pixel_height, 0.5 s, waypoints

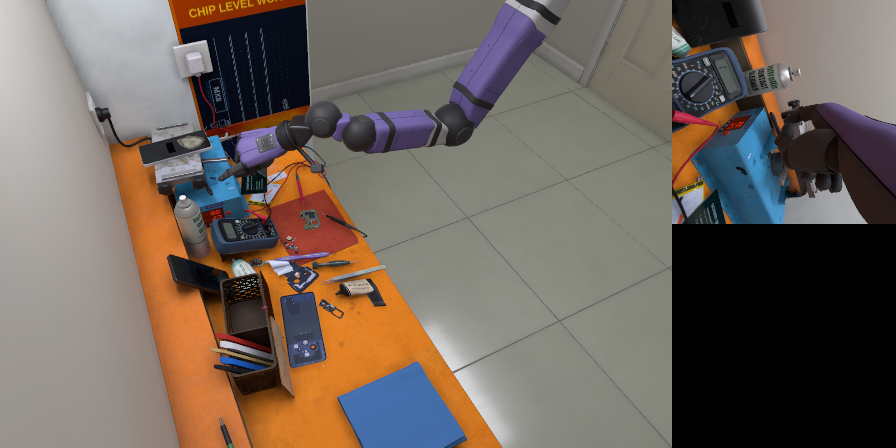R -208 732 829, -46 79 41, -83 -22 -51, 0, tips 32 78 95, 29 110 115, 5 29 74, -8 26 68, -19 29 65. Base. Camera 877, 0 74 67, 100 0 0

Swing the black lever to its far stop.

R228181118504502500500t500500500m500500500r500500500l501499501 B500500500
